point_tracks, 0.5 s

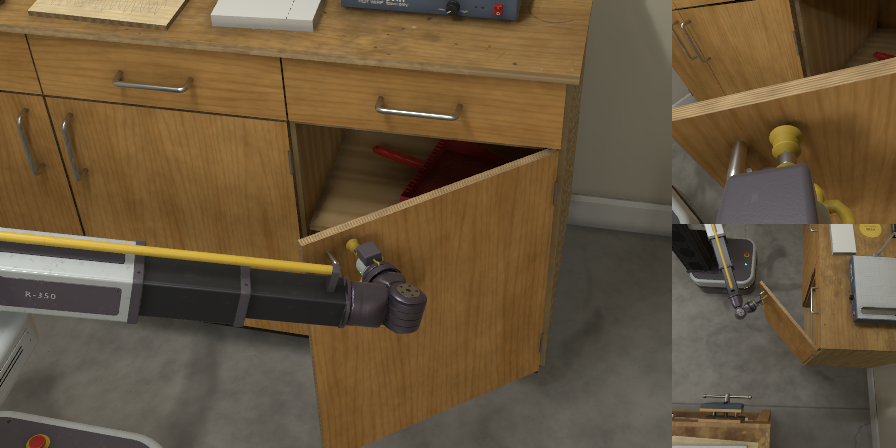R 29 37 1933, -42 -52 74, 90 -33 28, 40. Camera 2012, -6 -74 -67
0: (382.1, 282.1, 1.844)
1: (336.0, 249.4, 1.924)
2: (366.5, 238.1, 1.941)

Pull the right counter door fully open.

0: (381.1, 250.4, 1.792)
1: (338.4, 240.9, 1.893)
2: (369.4, 229.3, 1.909)
